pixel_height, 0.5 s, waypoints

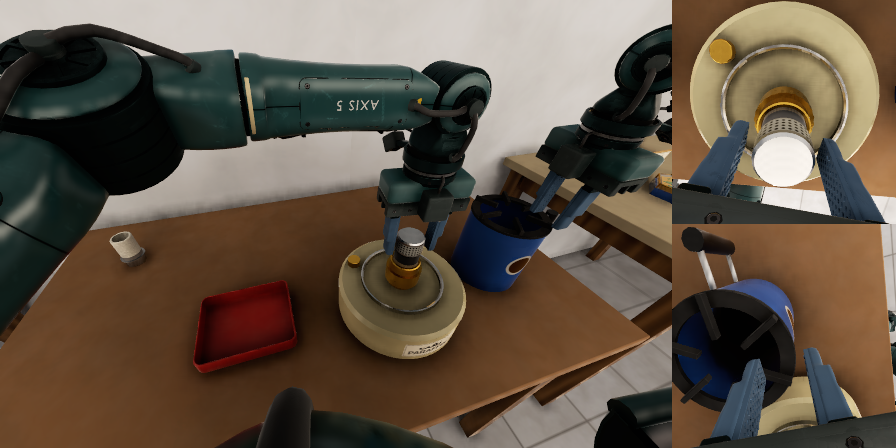R 343 241 325, 0 100 5, 25 5 -97, 33. L 115 273 289, -1 100 0, 99 1 15, 56. Base. Head -9 39. Camera 439, 0 63 78, 100 0 0

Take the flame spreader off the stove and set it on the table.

R550212198500500500500 L409242167500500500474 B500500500
